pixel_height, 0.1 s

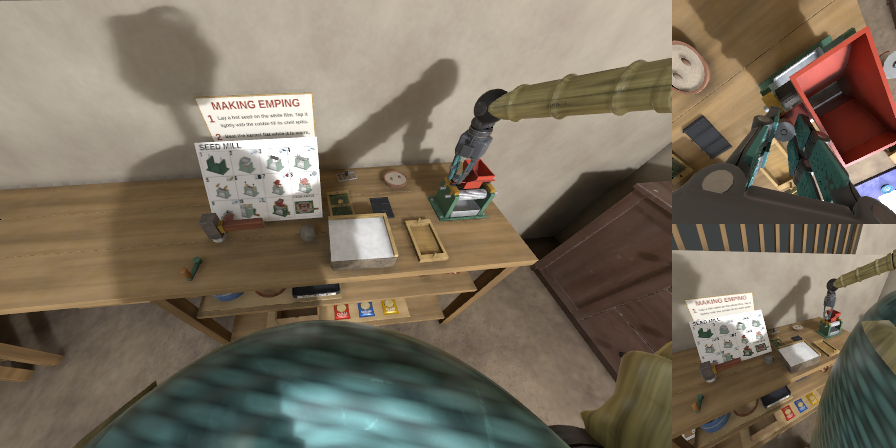R 434 499 647, 0 100 -1, 71 -1 -70, 22. Camera 675, 0 77 64, 100 0 0

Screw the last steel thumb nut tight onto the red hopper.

R456174175500552499478
